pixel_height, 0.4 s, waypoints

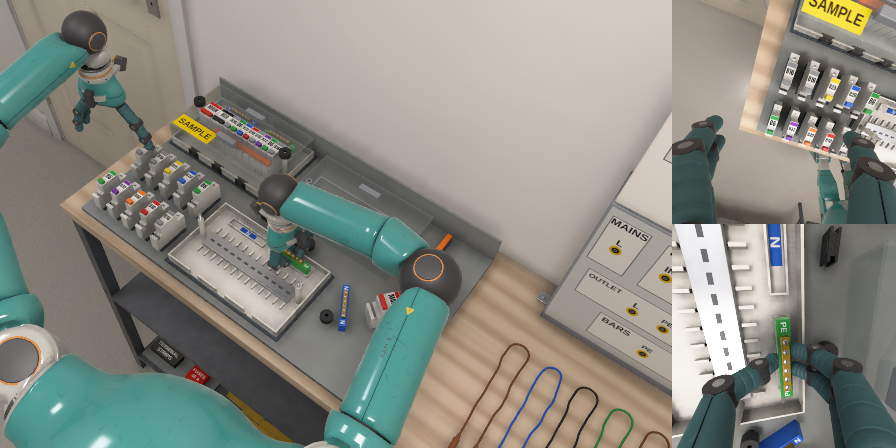R -30 1086 722, 8 99 13, 60 -15 79, 7, tips 0 -11 144, 12 12 146, -12 12 145. L -382 938 902, 0 100 0, 93 0 -36, 126, tips 0 75 145, 12 -74 147, -12 -74 147. Base. Camera 1126, 4 80 60, 100 -6 0

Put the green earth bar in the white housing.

R290255042497500500493t500537473i500469483m500469483 L114131188500499500500 B499500500
